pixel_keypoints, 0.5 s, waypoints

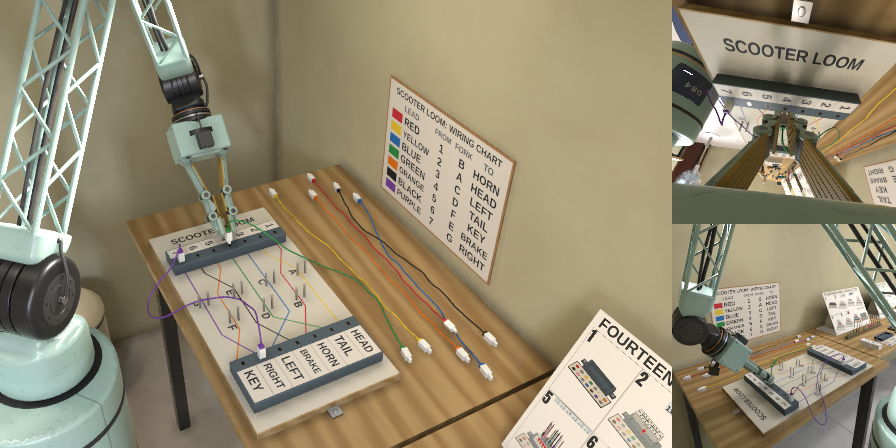R -252 1 1567, 30 95 -2, 87 -26 42, 12. Camera 1029, 4 -80 -59

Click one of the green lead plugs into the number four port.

R374432505385509507393505504
